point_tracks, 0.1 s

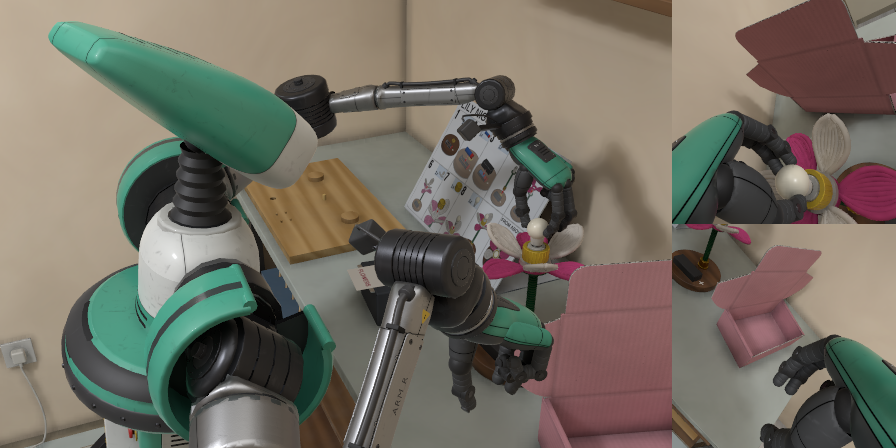R 154 166 762, 3 88 47, 81 -30 50, 37, tips 15 21 124, 24 73 126, 6 73 126, -10 40 66, -21 39 60. L 326 0 1206, 5 87 48, -74 -30 61, 26, tips 16 -25 124, 24 -67 125, 7 -66 125, -10 -43 56, -22 -42 51. Base. Camera 1649, -4 -88 -47
0: (494.7, 286.9, 0.706)
1: (466.6, 398.4, 0.748)
2: (506.6, 375.3, 0.777)
3: (0.015, 0.021, 0.124)
4: (0.024, 0.073, 0.126)
5: (0.006, 0.073, 0.126)
6: (-0.010, 0.040, 0.066)
7: (-0.021, 0.039, 0.060)
10: (545.1, 154.3, 1.148)
11: (525.6, 218.8, 1.220)
12: (551.5, 227.3, 1.192)
13: (0.016, -0.025, 0.124)
14: (0.024, -0.067, 0.125)
15: (0.007, -0.066, 0.125)
16: (-0.010, -0.043, 0.056)
17: (-0.022, -0.042, 0.051)
base: (0.000, 0.000, 0.000)

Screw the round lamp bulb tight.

0: (495.6, 287.1, 0.706)
1: (467.4, 398.6, 0.748)
2: (507.4, 375.5, 0.777)
3: (0.015, 0.020, 0.125)
4: (0.024, 0.072, 0.126)
10: (546.0, 156.6, 1.150)
11: (533.1, 221.2, 1.220)
12: (544.4, 229.6, 1.195)
13: (0.016, -0.039, 0.121)
14: (0.023, -0.061, 0.123)
15: (0.006, -0.060, 0.123)
17: (-0.021, -0.042, 0.051)
